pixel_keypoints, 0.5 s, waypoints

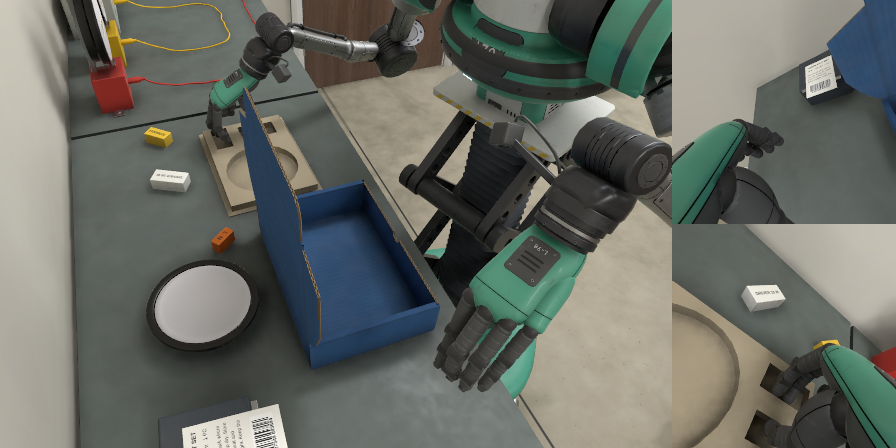R -210 -189 1100, -1 69 73, -93 26 -26, 24, tips 15 27 124, 23 66 125, 6 67 125, -10 40 66, -21 39 60. L 157 114 563, -1 69 72, 77 -46 45, 96, tips 15 12 123, 21 -106 124, 4 -106 125, -12 -107 122, -28 -104 102. Base. Camera 687, 1 -70 -72

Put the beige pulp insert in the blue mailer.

R391293505404366502394370507t501517495i499492498m500493497r500500495l501500496 L673550500
